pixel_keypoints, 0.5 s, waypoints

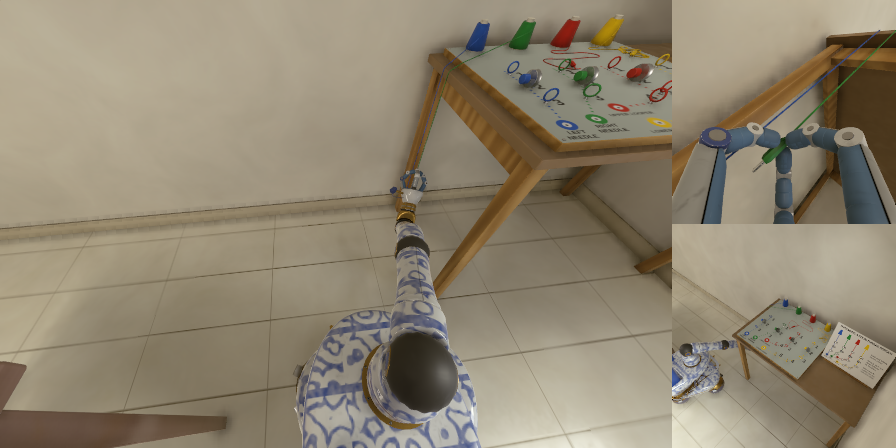R 339 -226 1012, 24 -97 6, 75 15 -64, 9, tips 0 -13 132, 10 5 131, -12 6 132. Base. Head -7 51. Camera 1045, 0 -62 -78

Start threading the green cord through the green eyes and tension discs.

R573463449576424469581423477t500503498i496497496m504496498 B500500500
